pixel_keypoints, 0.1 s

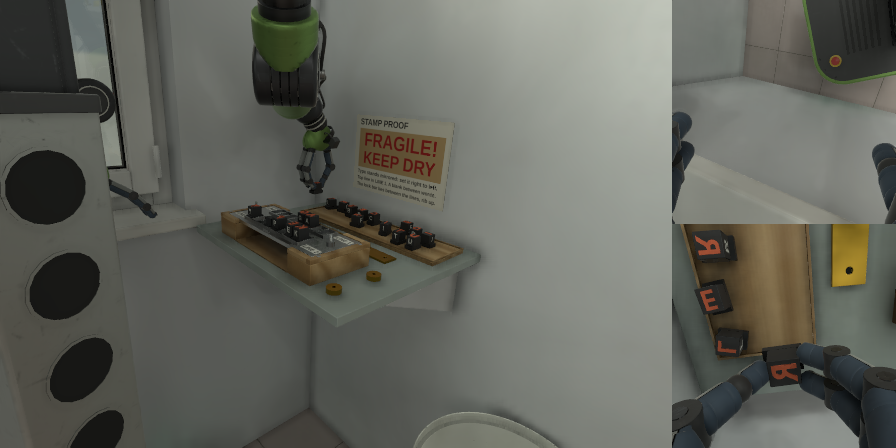R -54 -114 1044, -7 96 29, -75 14 -64, 19, tips 0 -18 146, 12 18 147, -12 18 147. L -430 10 736, 19 82 53, -67 51 -54, 126, tips 0 75 145, 12 -74 147, -12 -74 147. Base. Camera 309, 4 -95 -31

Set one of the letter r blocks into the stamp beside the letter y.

R474351447475422444468423453t500505499i500495499m500495499 L243423500238537500312478500 B500500500
